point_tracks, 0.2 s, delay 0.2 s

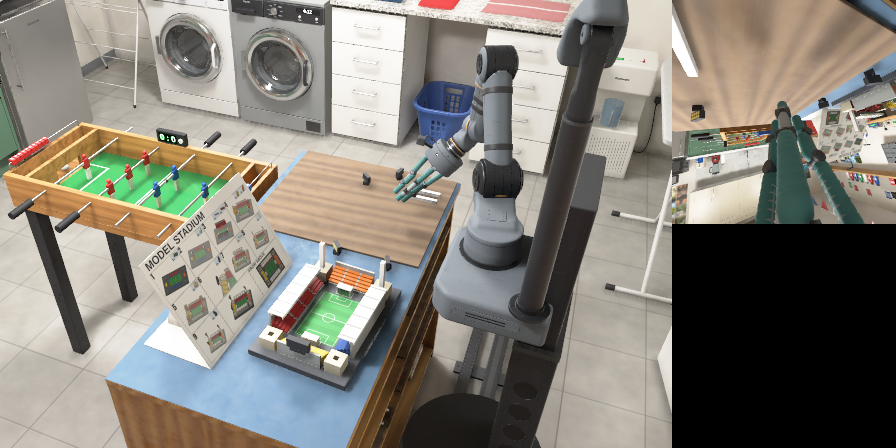R 195 -87 1920, -70 61 37, 47 78 -41, 25. Base. Camera 1173, 1 -80 -60
0: (430.5, 167.8, 1.875)
1: (396.4, 188.0, 1.929)
2: (404.1, 199.5, 1.910)
base: (0.000, 0.000, 0.000)

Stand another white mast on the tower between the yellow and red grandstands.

0: (449.5, 165.9, 1.907)
1: (414.4, 181.2, 1.970)
2: (422.7, 193.3, 1.968)
